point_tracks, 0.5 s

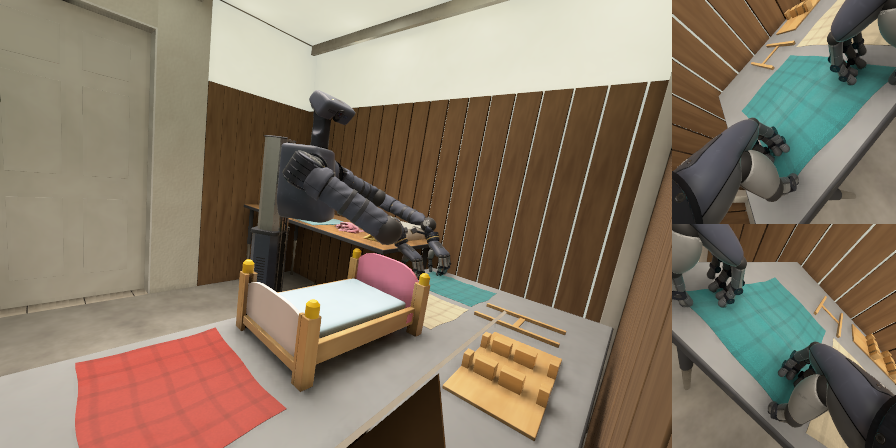R 312 217 1272, -12 98 16, 82 19 -54, 40, tips 15 18 125, 21 70 125, 4 74 125, -13 67 122, -28 70 109. L 452 216 1388, -12 98 15, -43 -19 88, 34, tips 15 -23 124, 21 -71 125, 4 -74 125, -13 -67 122, -28 -69 109. Base. Camera 390, 13 -98 -16
0: (414.0, 246.9, 1.252)
1: (402.7, 272.6, 1.288)
2: (416.3, 276.6, 1.256)
3: (0.015, 0.018, 0.125)
4: (0.021, 0.070, 0.125)
5: (0.004, 0.074, 0.125)
6: (-0.013, 0.067, 0.122)
7: (-0.028, 0.070, 0.109)
10: (438.3, 244.7, 1.370)
11: (429.5, 268.1, 1.412)
12: (438.1, 272.0, 1.364)
13: (0.015, -0.023, 0.124)
14: (0.021, -0.071, 0.125)
15: (0.004, -0.074, 0.125)
16: (-0.013, -0.067, 0.122)
17: (-0.028, -0.069, 0.109)
base: (0.000, 0.000, 0.000)

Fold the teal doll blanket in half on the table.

0: (414.0, 247.5, 1.253)
1: (404.3, 273.7, 1.284)
2: (414.5, 276.7, 1.260)
3: (0.015, 0.028, 0.125)
4: (0.021, 0.062, 0.125)
5: (0.004, 0.072, 0.126)
6: (-0.013, 0.055, 0.122)
7: (-0.028, 0.060, 0.109)
10: (438.3, 245.1, 1.371)
11: (430.5, 269.0, 1.407)
12: (436.7, 271.8, 1.372)
13: (0.015, -0.030, 0.124)
14: (0.021, -0.062, 0.126)
15: (0.004, -0.065, 0.126)
16: (-0.013, -0.056, 0.122)
17: (-0.028, -0.059, 0.109)
